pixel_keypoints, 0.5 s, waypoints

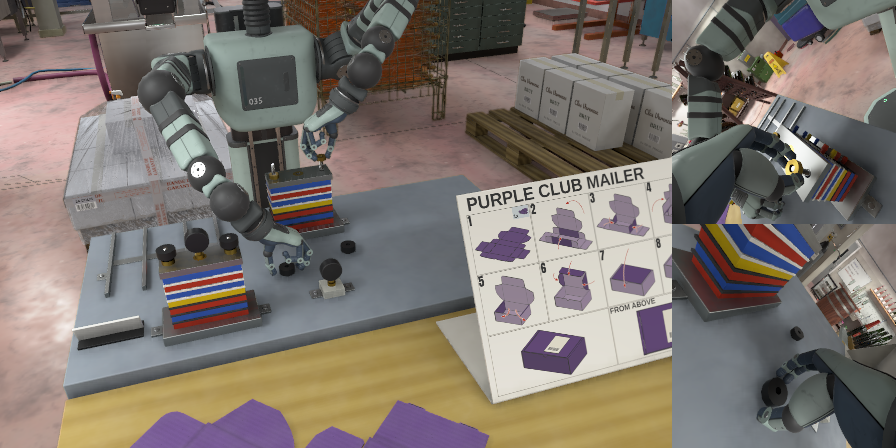R -99 86 1133, 4 87 50, 92 -23 33, 43, tips 13 11 105, 20 67 106, 5 67 105, -8 34 56. L -34 -152 1220, 4 87 48, 99 -8 7, 15, tips 12 -24 104, 20 -52 105, 5 -53 106, -8 -36 48. Base. Camera 648, -4 -87 -49

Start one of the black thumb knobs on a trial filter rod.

R444484500439567502461558498t500508500i500490500m501492500r500500500 L482328509489407508480409509t501486496i499507498m500507497r500500499 B500500500
